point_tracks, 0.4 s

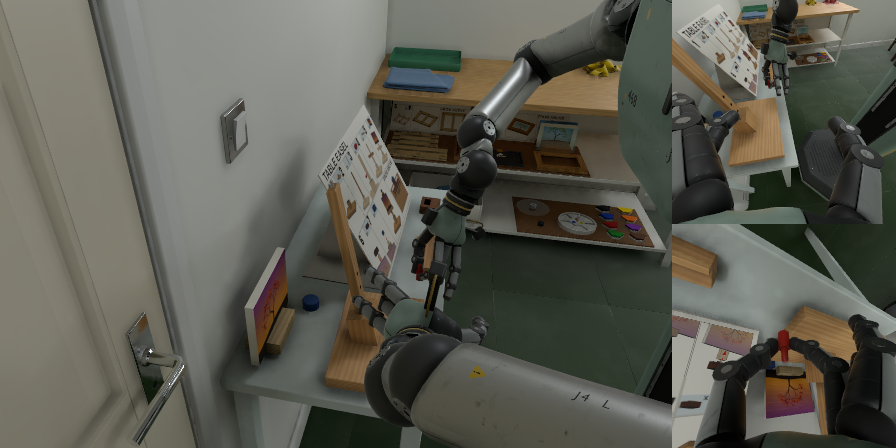R 176 96 1053, -41 86 30, 34 45 -82, 9, tips 0 -14 145, 23 78 145, 0 12 146, -23 89 140. L 135 118 704, 30 -15 94, 92 31 -24, 105, tips 0 62 145, 23 -99 132, 0 -61 147, -23 -102 129. Base. Camera 727, 0 -84 -54
0: (447.4, 219.6, 1.017)
1: (416.4, 265.8, 1.065)
2: (423.0, 273.1, 1.042)
3: (0.000, -0.014, 0.145)
4: (0.023, 0.078, 0.145)
5: (0.000, 0.012, 0.146)
6: (-0.023, 0.089, 0.140)
10: (420.2, 339.7, 0.591)
11: (476.9, 324.3, 0.689)
12: (389.7, 292.9, 0.720)
13: (0.000, 0.062, 0.145)
14: (0.023, -0.099, 0.132)
15: (0.000, -0.061, 0.147)
16: (-0.023, -0.102, 0.129)
base: (0.000, 0.000, 0.000)

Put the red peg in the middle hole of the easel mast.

0: (452.6, 204.3, 0.945)
1: (433.3, 265.3, 0.961)
2: (439.4, 267.7, 0.942)
3: (0.000, -0.006, 0.142)
5: (0.000, 0.000, 0.141)
6: (-0.023, 0.088, 0.141)
10: (484.6, 368.1, 0.599)
11: (494.9, 317.4, 0.714)
12: (427.6, 301.2, 0.702)
13: (0.000, 0.053, 0.146)
14: (0.023, -0.103, 0.128)
15: (0.000, -0.043, 0.147)
16: (-0.023, -0.103, 0.130)
base: (0.000, 0.000, -0.001)
